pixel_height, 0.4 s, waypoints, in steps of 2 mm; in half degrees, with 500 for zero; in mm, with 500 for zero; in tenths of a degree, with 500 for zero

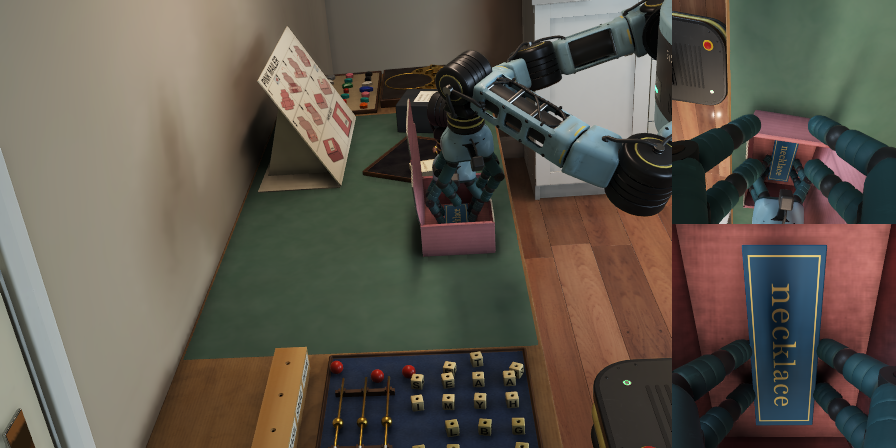R 148 818 1550, 0 100 0, -100 0 9, 43, tips 19 -29 130, 19 30 131, -19 30 131, -19 -29 131. L 151 664 1340, 2 98 21, -100 3 -6, 32, tips 18 24 131, 19 -24 131, -19 -24 131, -19 24 131. Base. Camera 1640, -5 46 88, 99 11 0

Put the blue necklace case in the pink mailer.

R455213411500500500511t500494500i500506500m500506500r500494500 L468189488i500500500m500500500r500500500
